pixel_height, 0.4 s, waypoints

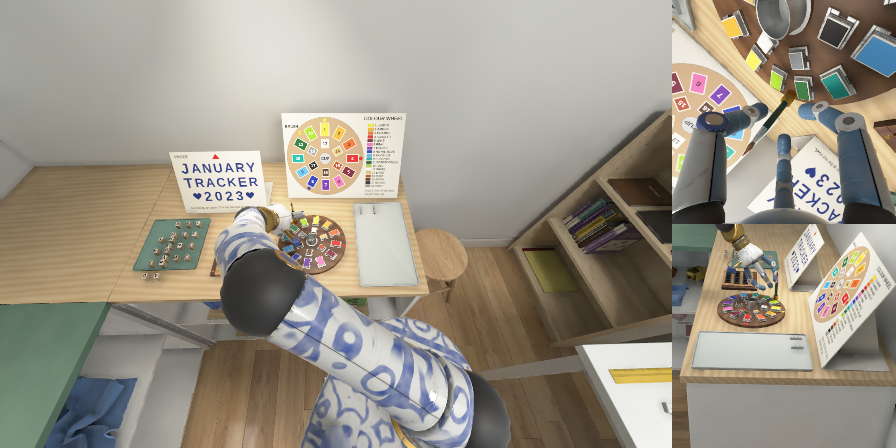R -154 671 486, 18 77 61, -95 29 -9, 41, tips 0 -29 147, 24 14 146, -25 15 147. Base. Camera 745, 0 82 57, 100 0 0

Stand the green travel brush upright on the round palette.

R280218132500500500502t500500500i502501500m499501500 B500500500
